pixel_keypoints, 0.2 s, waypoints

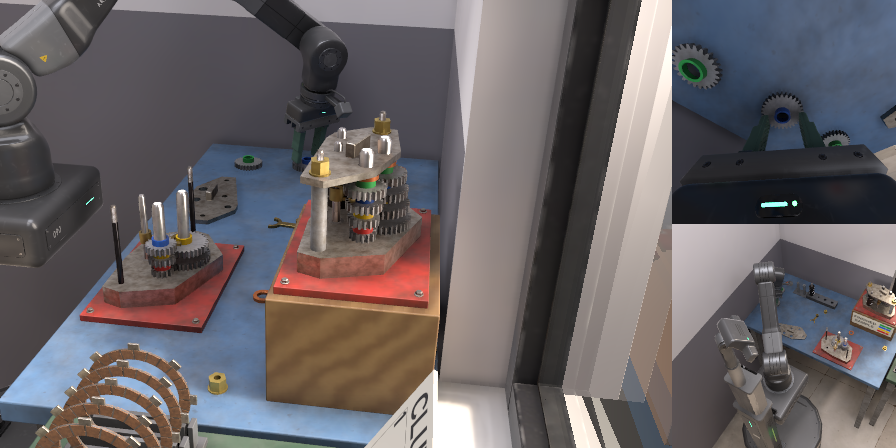R -61 -146 1529, -17 81 56, -73 27 -62, 42. Base. Camera 566, 3 -90 -44

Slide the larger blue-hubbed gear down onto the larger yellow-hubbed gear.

R479319501 B500500500
